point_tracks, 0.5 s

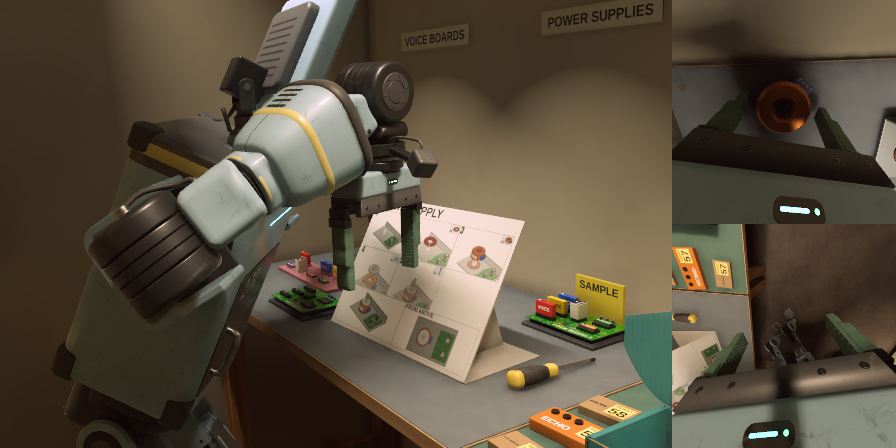R 53 53 832, 5 98 20, -68 18 -71, 110. L 169 69 2079, 27 93 25, 24 19 -95, 92. Base. Camera 518, -5 -98 -20
0: (375.2, 167.9, 0.809)
1: (411.2, 255.5, 0.878)
2: (342.3, 279.3, 0.786)
10: (380.8, 208.6, 2.049)
11: (397.1, 249.9, 2.026)
12: (385.1, 241.8, 2.132)
base: (0.000, 0.000, 0.000)

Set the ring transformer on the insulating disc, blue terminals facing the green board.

0: (375.1, 167.9, 0.809)
1: (411.2, 255.5, 0.878)
2: (342.2, 279.3, 0.786)
10: (380.7, 211.4, 2.050)
11: (397.1, 252.6, 2.027)
12: (385.1, 244.5, 2.134)
